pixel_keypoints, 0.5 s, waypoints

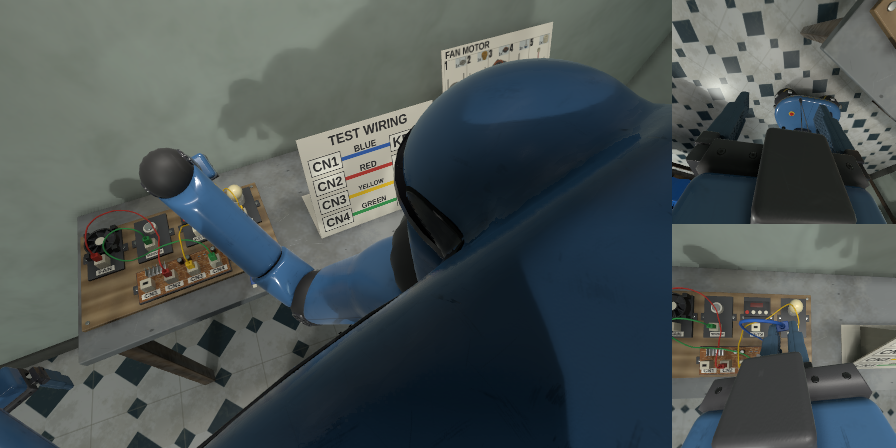R -297 -96 712, -19 -9 98, 83 -54 12, 15. L -566 344 620, 0 54 84, 66 -64 41, 94. Base. Head -49 58. Camera 798, 0 -54 -84

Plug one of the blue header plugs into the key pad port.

R330462597340468581348464581 L148760500 B500500500
